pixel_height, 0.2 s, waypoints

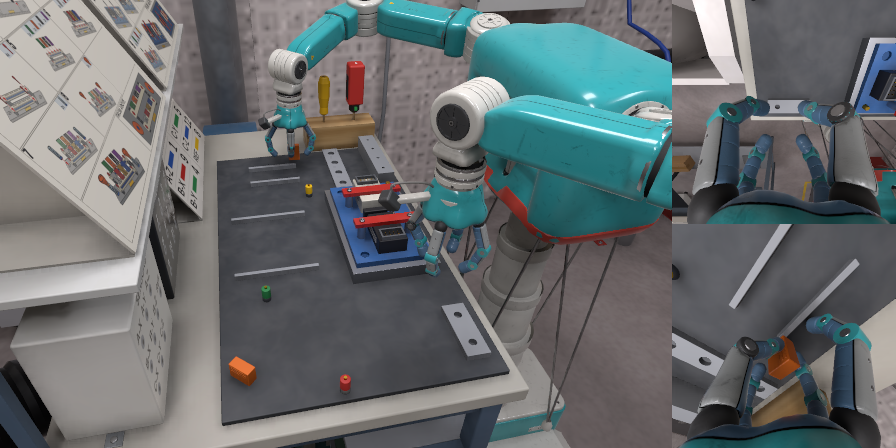R -110 578 1084, -2 100 0, -14 0 99, 14, tips 0 -9 122, 39 0 123, 0 18 126, -39 0 123. L 153 437 513, 0 100 1, -84 0 55, 45, tips 0 29 123, 29 0 123, 0 -29 123, -29 0 123. Base. Camera 636, 0 60 80, 100 -1 0

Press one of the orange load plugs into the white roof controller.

R307153058500495499487t500504498i500500500m500492497r500500500 L443256200500500500499t500501500i500500500m500500501r500500500
